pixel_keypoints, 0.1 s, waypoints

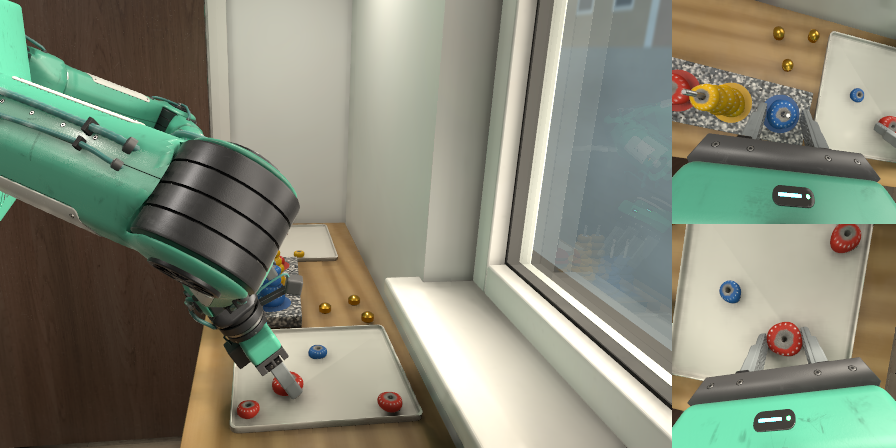R -78 244 864, 42 77 47, 43 28 -86, 49. L -131 85 1085, 47 81 34, 16 29 -94, 50. Base. Camera 516, 2 -95 -30

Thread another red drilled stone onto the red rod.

R412639497443704493457733503 L393485497427569498425550498 B500500500
